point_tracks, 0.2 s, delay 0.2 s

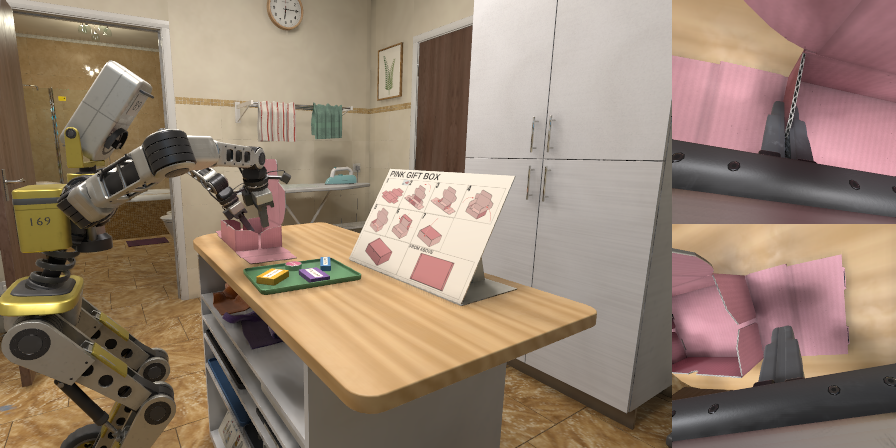R -213 -4 1190, 8 84 54, 47 45 -76, 0. L -325 20 1510, 48 79 38, 44 15 -88, 2. Base. Camera 319, 0 -98 -18
0: (256.4, 185.9, 1.124)
1: (262.6, 220.0, 1.197)
2: (264.9, 223.1, 1.182)
10: (230.9, 202.7, 1.465)
11: (250.0, 228.8, 1.500)
12: (248.5, 227.9, 1.520)
base: (0.000, 0.000, 0.000)

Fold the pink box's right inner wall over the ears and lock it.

0: (278.1, 209.8, 1.065)
1: (279.0, 238.9, 1.154)
2: (281.4, 243.4, 1.141)
10: (230.7, 205.1, 1.479)
11: (250.2, 230.9, 1.506)
12: (248.9, 230.6, 1.524)
